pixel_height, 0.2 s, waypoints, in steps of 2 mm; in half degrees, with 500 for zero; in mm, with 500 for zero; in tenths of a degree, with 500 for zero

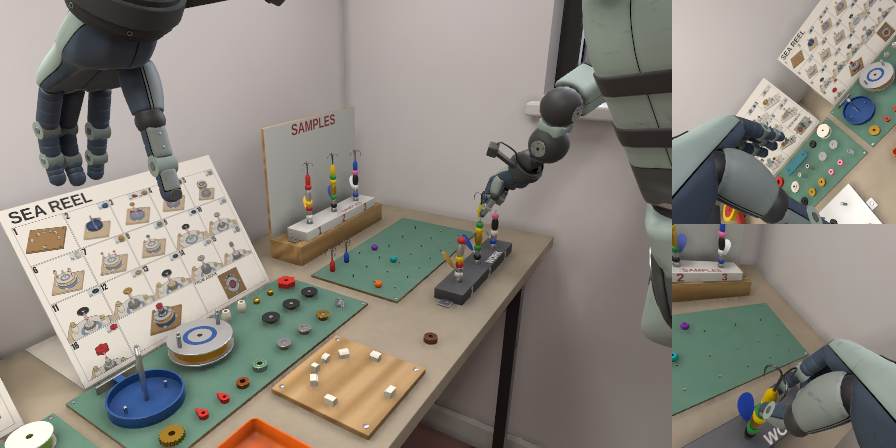R 297 368 1011, -46 89 -3, 10 8 99, 3, tips 12 27 105, 13 47 106, 5 37 54, -8 36 48. L -151 95 349, 0 100 -1, 81 -1 -59, 81, tips 13 10 103, 18 -89 104, 3 -89 105, -11 -90 102. Base. Camera 1294, -1 36 93, 100 3 0

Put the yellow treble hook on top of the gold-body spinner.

R482211461500500500497t501509498i501492497m500500500r500500500 L124176599 B500500500
